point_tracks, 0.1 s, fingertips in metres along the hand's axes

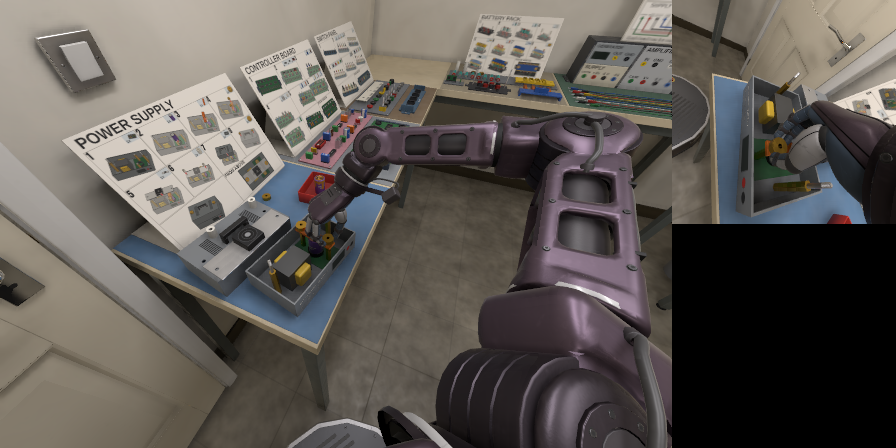R -16 27 530, 1 70 72, -92 28 -27, 17, tips 12 24 104, 21 54 105, 5 54 105, -8 34 51, -17 33 46. Base. Head -31 46. Camera 483, 0 -70 -72
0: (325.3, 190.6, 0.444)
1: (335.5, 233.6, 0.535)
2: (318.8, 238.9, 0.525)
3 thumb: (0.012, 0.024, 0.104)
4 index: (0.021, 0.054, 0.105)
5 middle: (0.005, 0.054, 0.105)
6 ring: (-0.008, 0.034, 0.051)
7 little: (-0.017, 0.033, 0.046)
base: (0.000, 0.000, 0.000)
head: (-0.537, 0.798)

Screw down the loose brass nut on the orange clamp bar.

0: (325.1, 190.7, 0.444)
1: (332.3, 236.7, 0.530)
2: (321.8, 236.2, 0.531)
3 thumb: (0.015, 0.037, 0.101)
4 index: (0.019, 0.046, 0.103)
5 middle: (0.005, 0.048, 0.103)
6 ring: (-0.008, 0.034, 0.050)
7 little: (-0.017, 0.033, 0.045)
